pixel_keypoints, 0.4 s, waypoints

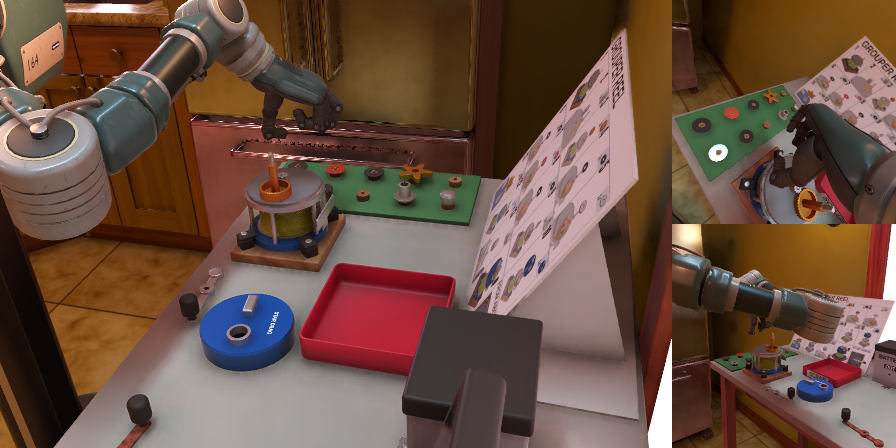R -49 -126 1016, 5 81 59, 98 -16 14, 27, tips 16 18 107, 16 76 108, 6 44 74, -10 40 66, -21 39 60. Base. Camera 554, -6 -85 -52

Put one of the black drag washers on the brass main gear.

R480333599472437593498430592t500500499i500499499m500499500r500500501l500500501 B500500500
